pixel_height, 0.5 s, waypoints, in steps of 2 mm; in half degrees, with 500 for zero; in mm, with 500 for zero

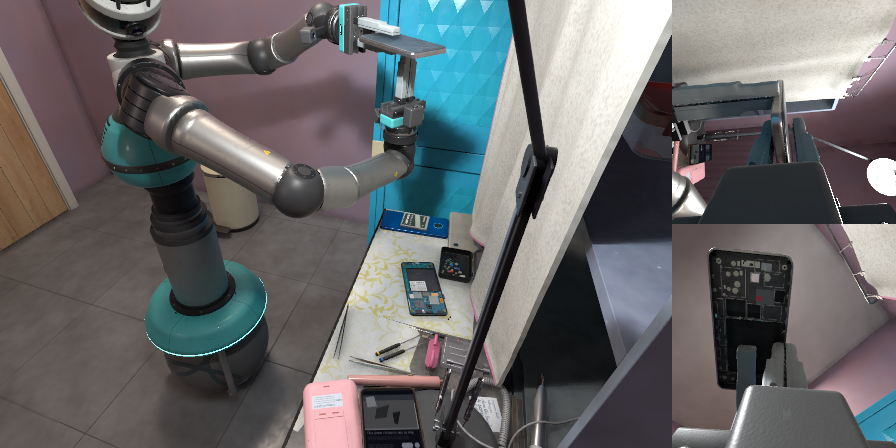R 127 145 718, 0 -100 0, 85 0 53, 1. L 93 133 703, 53 1 -85, 0 -100 -1, 18. Camera 1246, -1 60 80, 100 1 0

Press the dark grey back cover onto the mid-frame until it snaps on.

R408045551500500500499 L388042554502500502500
